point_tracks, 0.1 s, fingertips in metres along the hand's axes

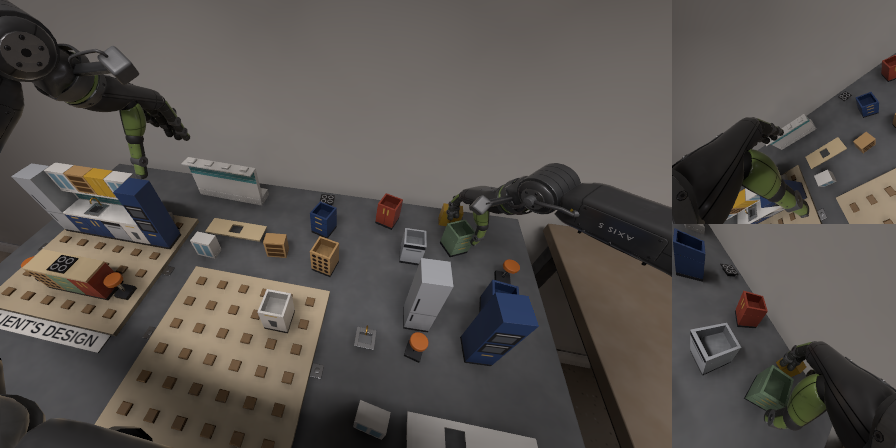R 296 7 676, 1 68 73, -28 -70 66, 69, tips 15 5 124, 24 88 125, 6 89 126, -10 41 65, -21 39 60. L -296 -125 501, 0 69 73, -19 71 -67, 96, tips 15 12 123, 21 -106 124, 4 -106 125, -13 -107 122, -28 -104 102. Base. Head 12 47. Camera 579, 0 -68 -73
0: (481.7, 185.6, 0.589)
1: (474.5, 240.0, 0.647)
2: (452.6, 212.9, 0.705)
3 thumb: (0.015, 0.005, 0.124)
4 index: (0.024, 0.088, 0.125)
5 middle: (0.006, 0.089, 0.126)
6 ring: (-0.010, 0.041, 0.065)
7 little: (-0.021, 0.039, 0.060)
10: (125.7, 76.7, 0.414)
11: (140.4, 170.3, 0.462)
12: (180.8, 133.2, 0.540)
13 thumb: (0.015, 0.012, 0.123)
14 index: (0.021, -0.106, 0.124)
15 middle: (0.004, -0.106, 0.125)
16 ring: (-0.013, -0.107, 0.122)
17 little: (-0.028, -0.104, 0.102)
base: (0.000, 0.000, 0.000)
head: (0.210, 0.821)

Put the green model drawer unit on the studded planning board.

0: (479.7, 189.5, 0.596)
1: (469.6, 239.0, 0.663)
2: (453.8, 219.1, 0.705)
3 thumb: (0.015, 0.018, 0.124)
4 index: (0.024, 0.076, 0.125)
5 middle: (0.006, 0.077, 0.126)
7 little: (-0.021, 0.039, 0.059)
10: (125.9, 76.7, 0.414)
11: (140.5, 170.3, 0.462)
12: (180.9, 133.2, 0.540)
